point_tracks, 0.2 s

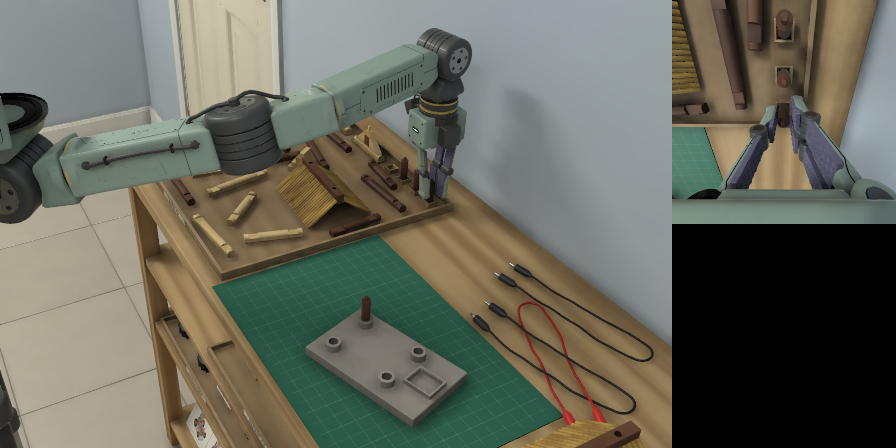R 168 -67 1413, -1 83 56, 88 -26 40, 16. Base. Camera 779, 1 -83 -56
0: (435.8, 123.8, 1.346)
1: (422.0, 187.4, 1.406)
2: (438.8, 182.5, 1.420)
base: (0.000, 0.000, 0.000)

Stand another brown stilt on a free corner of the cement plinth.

0: (435.8, 123.6, 1.346)
1: (425.6, 186.1, 1.409)
2: (435.1, 183.4, 1.417)
